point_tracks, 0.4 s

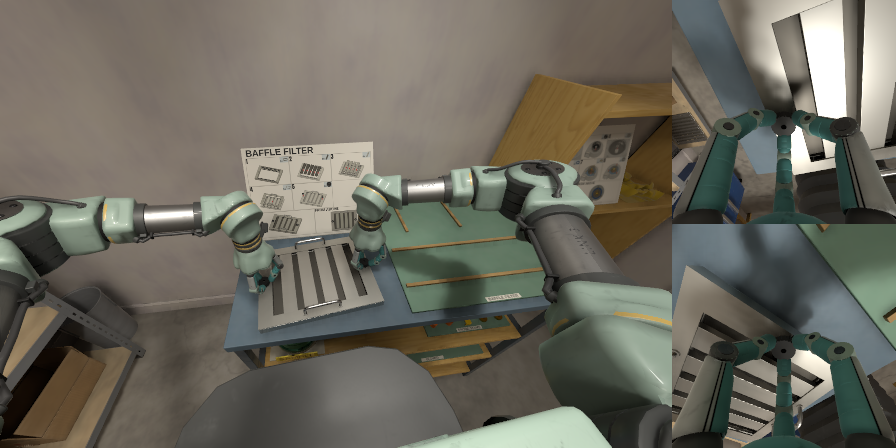R 83 108 656, 0 73 68, 33 65 -69, 22, tips 0 -19 146, 16 10 147, -16 9 147. L -195 153 607, 0 73 68, 89 -31 32, 22, tips 0 19 146, 16 -9 146, -17 -9 146. Base. Camera 1431, 0 -73 -69
0: (367.2, 231.0, 0.574)
1: (360.3, 254.6, 0.670)
2: (366.3, 265.4, 0.641)
3: (0.000, -0.019, 0.146)
4: (0.016, 0.010, 0.147)
5: (-0.016, 0.009, 0.147)
10: (251.6, 251.1, 0.525)
11: (270.5, 276.6, 0.614)
12: (255.1, 282.6, 0.600)
13: (0.000, 0.019, 0.146)
14: (0.016, -0.009, 0.146)
15: (-0.017, -0.009, 0.146)
base: (0.000, 0.000, 0.000)

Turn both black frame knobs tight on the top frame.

0: (367.6, 230.9, 0.573)
1: (366.1, 256.9, 0.663)
2: (360.4, 262.5, 0.648)
3: (0.000, -0.010, 0.142)
4: (0.003, 0.004, 0.140)
5: (-0.004, 0.001, 0.139)
10: (251.5, 251.0, 0.524)
11: (266.3, 281.8, 0.601)
12: (259.5, 276.8, 0.613)
13: (0.000, 0.010, 0.142)
14: (0.006, -0.002, 0.141)
15: (-0.006, -0.005, 0.141)
